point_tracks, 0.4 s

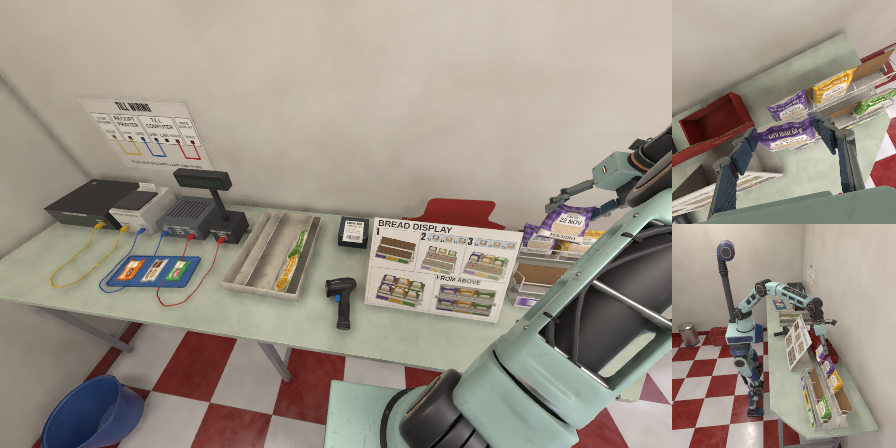R 655 -37 620, 9 48 87, 95 23 -22, 90. Base. Camera 726, 0 -72 -70
0: (615.4, 182.0, 0.515)
1: (548.8, 205.5, 0.632)
2: (595.6, 214.0, 0.608)
base: (0.000, 0.000, 0.000)

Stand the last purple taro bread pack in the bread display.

0: (601.4, 221.6, 0.560)
1: (540.7, 237.9, 0.673)
2: (580.9, 242.4, 0.661)
